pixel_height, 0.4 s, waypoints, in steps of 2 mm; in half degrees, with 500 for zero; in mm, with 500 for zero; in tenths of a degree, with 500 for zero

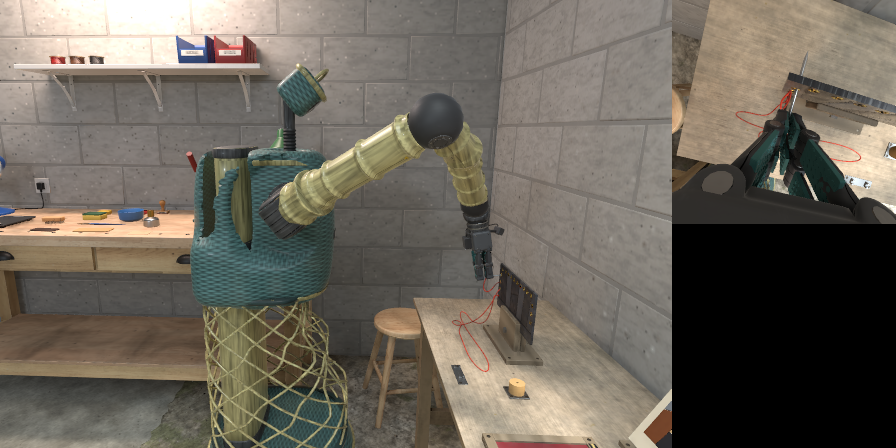R 471 442 1281, 20 98 -1, -5 0 -100, 3. Base. Camera 1326, 0 22 98, 100 0 0

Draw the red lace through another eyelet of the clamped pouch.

R492270446502500517497 B500500500
